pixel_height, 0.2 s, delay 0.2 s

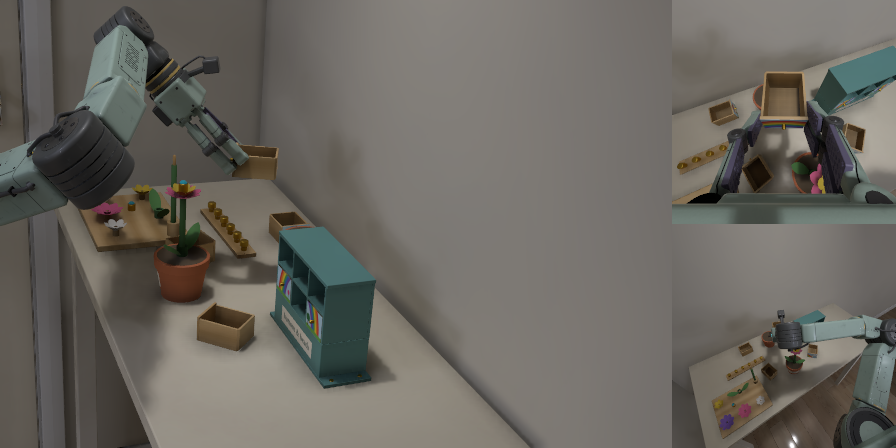R -125 517 1490, 71 71 0, 0 0 -100, 53. Base. Camera 746, 3 39 92, 100 -8 0

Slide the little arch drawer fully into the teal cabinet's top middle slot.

R221166243499475500493 B500500500
